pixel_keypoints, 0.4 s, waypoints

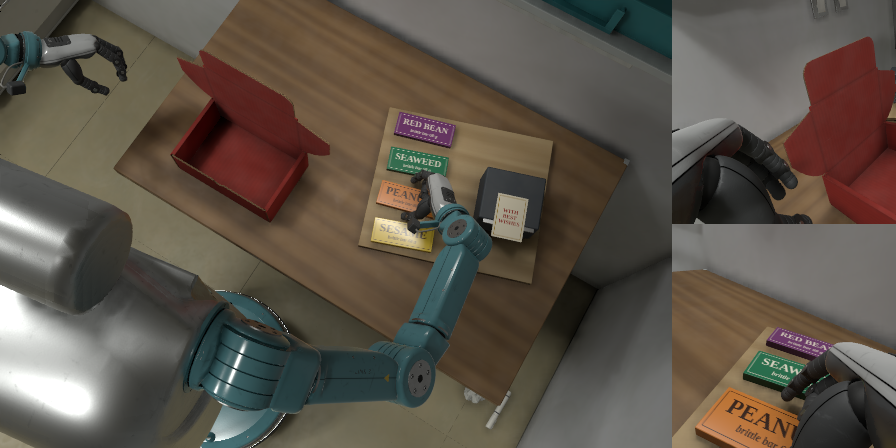R 155 -54 1357, -48 10 87, 27 -93 26, 44, tips 15 7 124, 15 87 126, 6 44 74. L -421 -268 1237, 42 46 78, -75 66 2, 26, tips 15 -26 124, 21 -67 125, 4 -67 125. Base. Camera 1328, 0 -27 -96

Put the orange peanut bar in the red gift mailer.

R609448507571474509575449504t501518499i501479498m500500498 L229222500266299500286273500t500501500i500500500m500501500 B500500500
